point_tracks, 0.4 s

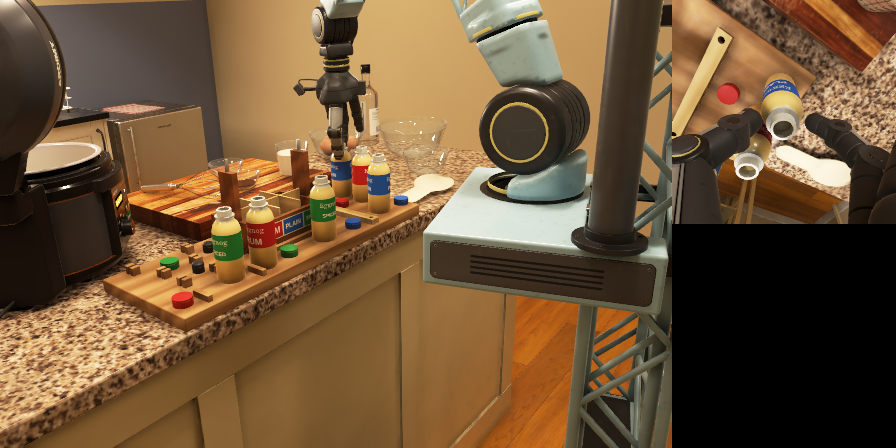R 11 -188 1439, 5 92 39, 16 -39 91, 44, tips 0 -35 176, 30 122 159, 0 32 178, -30 125 157. Camera 470, -5 -94 -34
0: (337.1, 94.2, 1.392)
1: (337.6, 148.2, 1.410)
2: (341.7, 141.0, 1.468)
3: (0.000, -0.035, 0.176)
4: (0.030, 0.122, 0.159)
5: (0.000, 0.032, 0.178)
6: (-0.030, 0.125, 0.157)

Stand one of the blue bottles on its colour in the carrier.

0: (337.1, 94.7, 1.393)
1: (338.1, 147.7, 1.417)
2: (341.3, 142.3, 1.461)
3: (0.000, -0.026, 0.176)
4: (0.030, 0.125, 0.157)
5: (0.000, 0.023, 0.178)
6: (-0.030, 0.125, 0.156)
